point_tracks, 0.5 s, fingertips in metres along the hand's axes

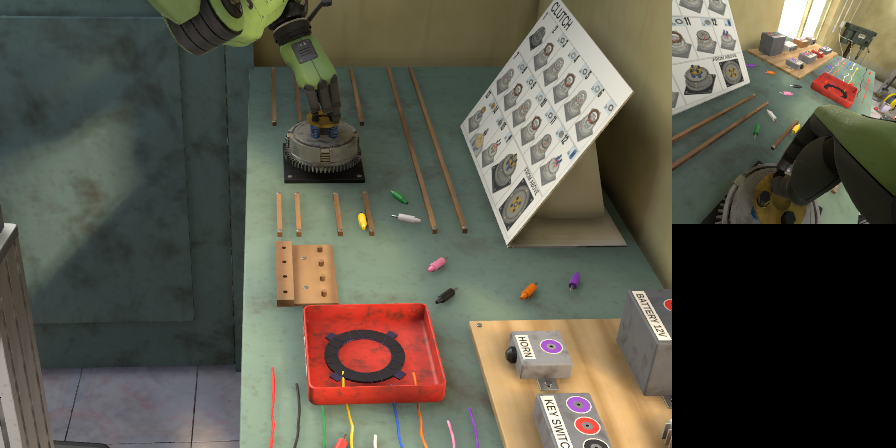R -6 -189 1647, 24 79 57, 32 49 -81, 0, tips 15 35 124, 16 57 125, 7 44 66, -10 41 58. Base. Camera 814, 3 -85 -53
0: (313.5, 50.5, 1.579)
1: (329.4, 110.4, 1.656)
2: (333.2, 115.1, 1.639)
3 thumb: (0.015, 0.035, 0.124)
4 index: (0.016, 0.057, 0.125)
5 middle: (0.007, 0.044, 0.066)
6 ring: (-0.010, 0.041, 0.058)
base: (0.000, 0.000, 0.000)

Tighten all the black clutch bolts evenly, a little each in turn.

0: (317.3, 45.8, 1.575)
1: (328.4, 106.7, 1.653)
2: (334.8, 111.7, 1.634)
3 thumb: (0.015, 0.032, 0.124)
4 index: (0.016, 0.059, 0.125)
5 middle: (0.006, 0.044, 0.065)
